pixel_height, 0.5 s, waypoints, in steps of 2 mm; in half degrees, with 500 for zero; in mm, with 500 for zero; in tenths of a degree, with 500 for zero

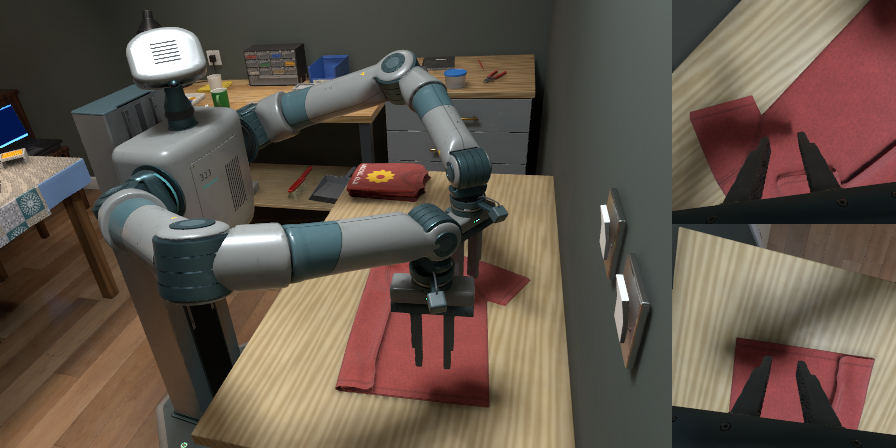R 100 675 655, 0 100 0, -98 0 22, 36. L 210 701 910, 0 100 0, -78 0 -63, 40. Base. Camera 1572, -5 51 86, 99 10 0

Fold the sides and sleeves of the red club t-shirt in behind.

R438360445500500500500 L471275433500521500500 B500500500
